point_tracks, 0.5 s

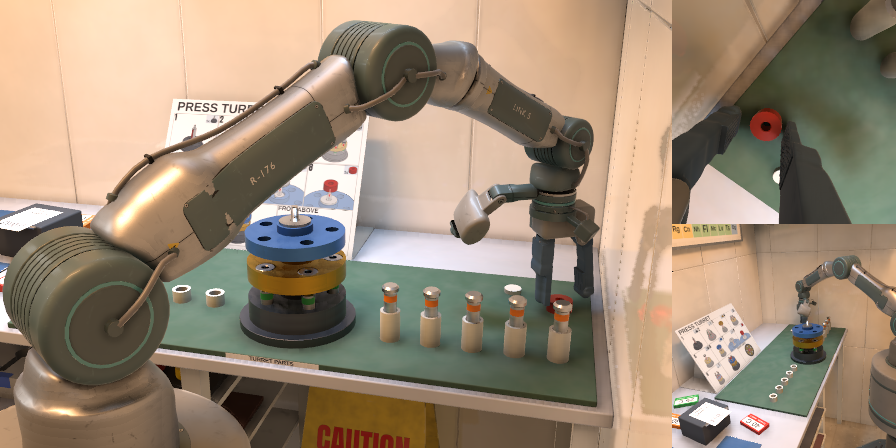R 331 111 1216, 2 94 34, -98 9 -18, 53. Base. Camera 556, -1 -94 -34
0: (551.1, 221.9, 1.175)
1: (566.9, 291.4, 1.222)
2: (523.8, 296.2, 1.209)
base: (0.000, 0.000, 0.000)

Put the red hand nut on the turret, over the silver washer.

0: (553.6, 229.1, 1.179)
1: (561.5, 298.9, 1.224)
2: (532.8, 301.9, 1.215)
